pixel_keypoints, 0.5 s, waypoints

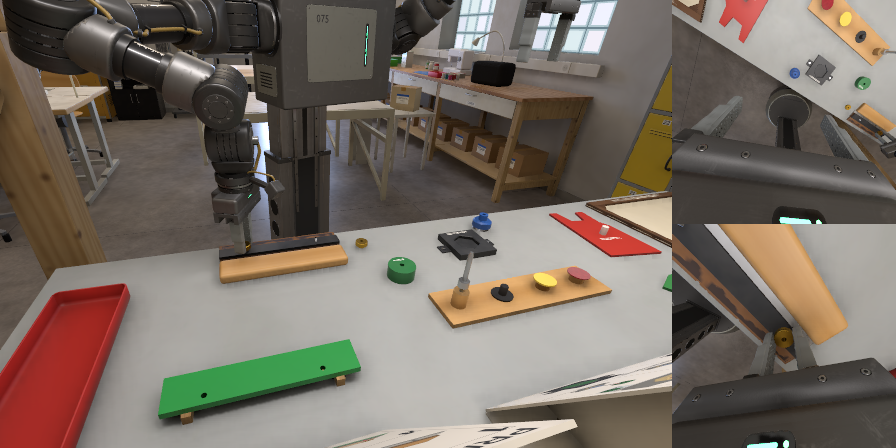R -187 38 692, -2 87 49, -16 48 -86, 25. L 407 -337 685, -3 87 49, -81 26 -52, 110. Camera 414, 3 -87 -49

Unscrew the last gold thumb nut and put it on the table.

R400444500404523480411528523 L722143500684248500717247500
